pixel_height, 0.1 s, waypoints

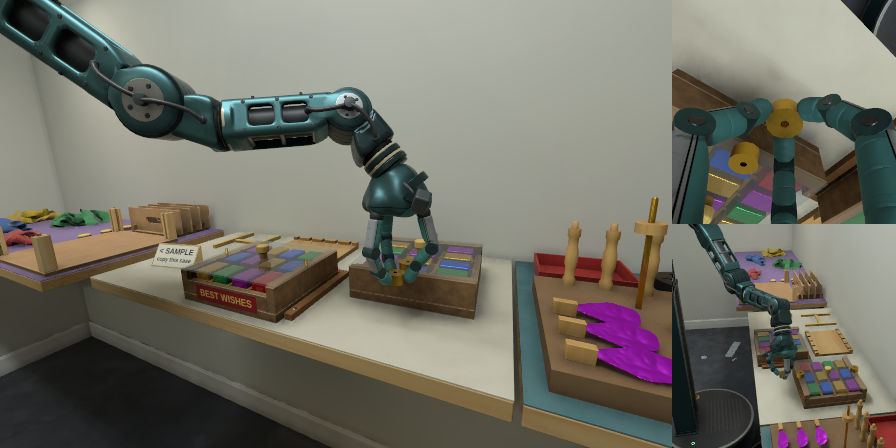R 84 175 451, 0 100 0, -93 0 37, 24, tips 0 -20 152, 18 10 152, -17 10 152. Base. Camera 261, -1 21 98, 100 4 0

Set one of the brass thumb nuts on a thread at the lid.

R395265096500500500485t500510495i487493493m513493494
